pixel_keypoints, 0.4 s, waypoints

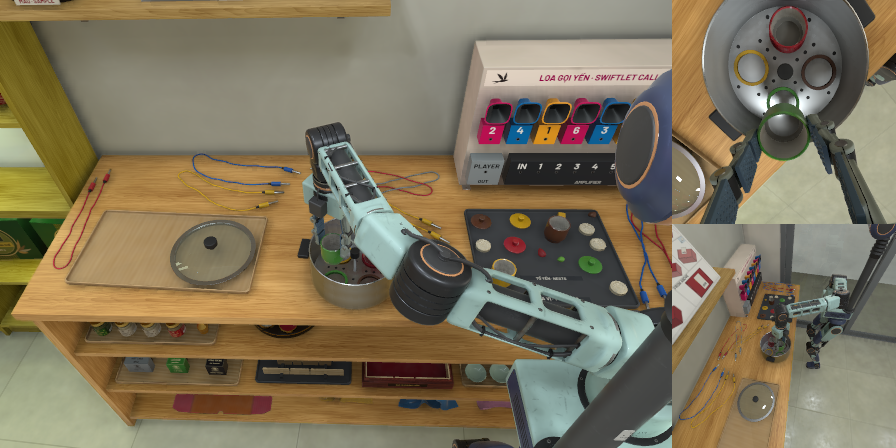R -8 40 1100, 3 68 74, 81 41 -41, 56. Base. Camera 1006, -3 -68 -73

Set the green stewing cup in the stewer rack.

R494497543485539538509558541
